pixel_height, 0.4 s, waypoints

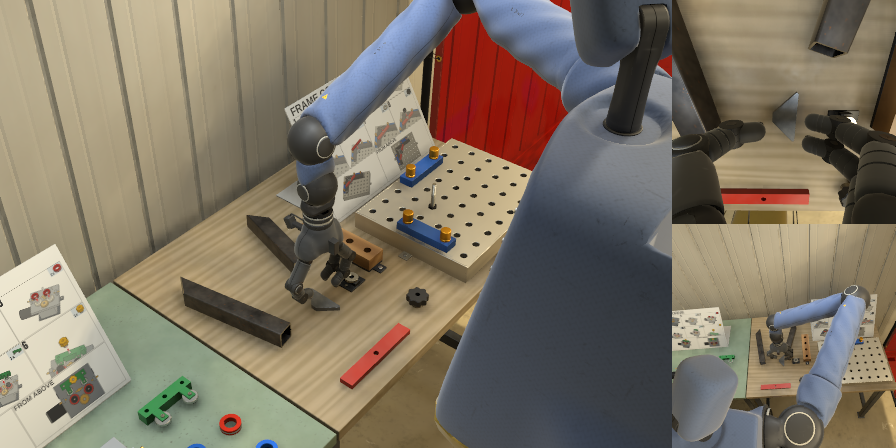R -36 1190 1270, 0 100 0, 68 0 74, 45, tips 0 -34 160, 15 34 162, -15 34 162. Base. Camera 1238, 0 63 78, 100 0 0

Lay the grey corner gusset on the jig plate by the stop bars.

R318288047500500500503t500498499i500500498m500500498
